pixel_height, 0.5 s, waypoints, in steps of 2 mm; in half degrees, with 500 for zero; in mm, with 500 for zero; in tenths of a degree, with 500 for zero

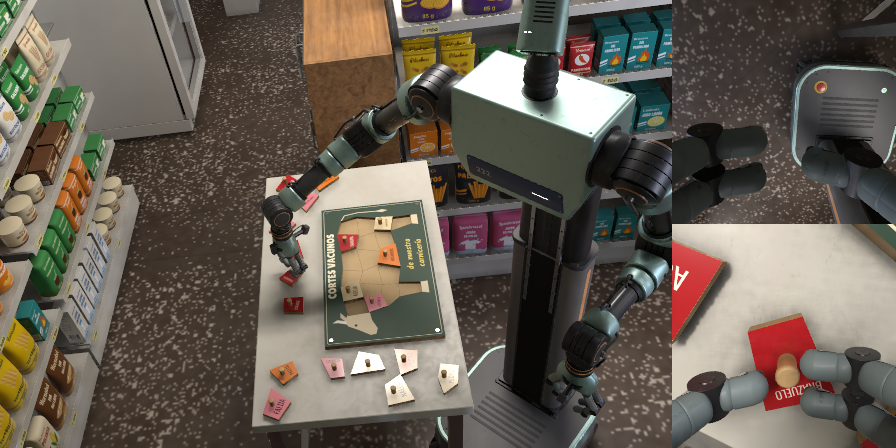R -317 1523 1361, 0 100 0, 64 0 -77, 16, tips 0 -17 129, 12 17 130, -12 16 130. L 360 1475 842, 0 100 0, -74 0 67, 18, tips 0 18 129, 12 -17 131, -12 -17 131. Base. Camera 2375, -9 70 71, 99 12 0

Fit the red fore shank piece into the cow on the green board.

R291272418500500500495t500503500i500497500m500497500 L571402450501500501501t500500500i500500500m500500500 B500500500
